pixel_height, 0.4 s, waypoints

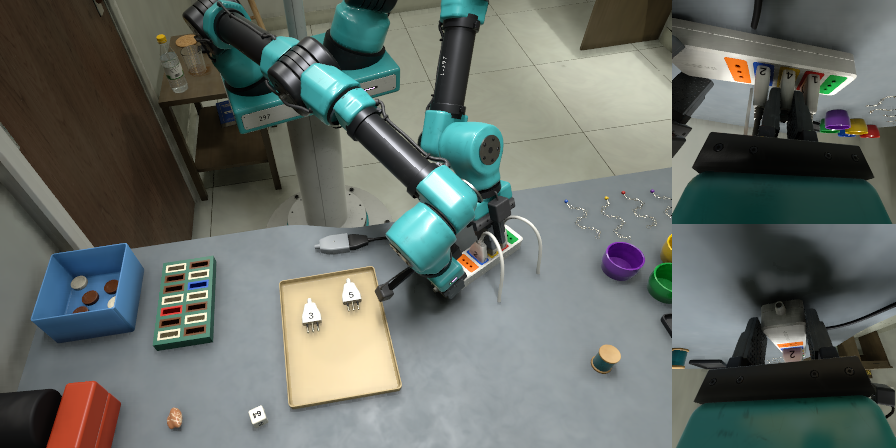R 139 762 496, 31 93 21, -57 1 82, 49. L 234 729 560, 25 91 -34, 83 -1 56, 12. Camera 799, -6 76 64, 100 8 0

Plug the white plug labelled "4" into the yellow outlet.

R443277037500500500490 L490236072500500500488
